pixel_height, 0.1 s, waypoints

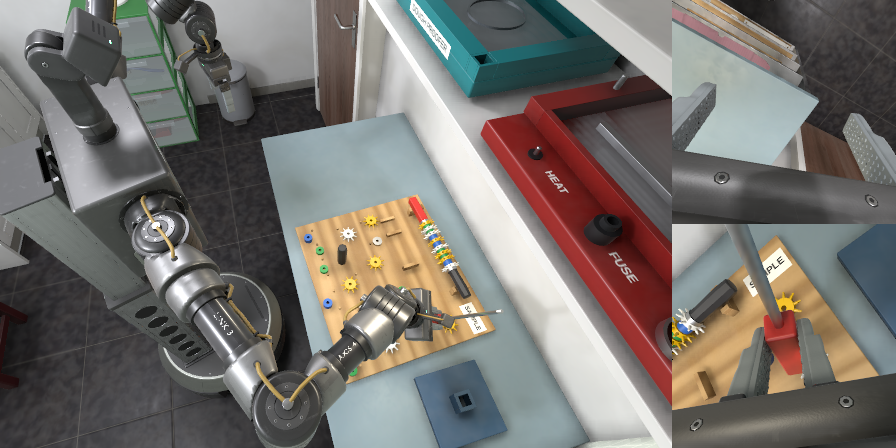R 251 873 300, 63 76 15, -5 23 -97, 23. L -320 683 887, 0 100 0, -54 0 84, 110. Base. Camera 1017, 1 83 55, 100 -1 0

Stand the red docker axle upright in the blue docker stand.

R447349154484476468477 L221095334500500500500 B500500499
